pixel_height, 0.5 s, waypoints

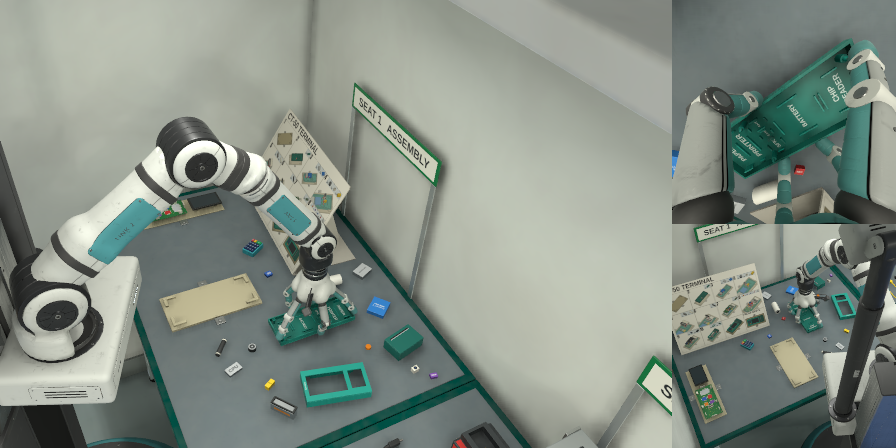R 23 1156 1027, 0 100 0, -46 0 89, 86, tips 0 -52 147, 101 -33 139, 30 41 147, -29 41 147, -103 -33 137. Base. Camera 1182, 5 64 77, 100 -7 0

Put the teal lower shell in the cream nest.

R279300055500500500485t500512498i494502504m496491498r503491498l505502504
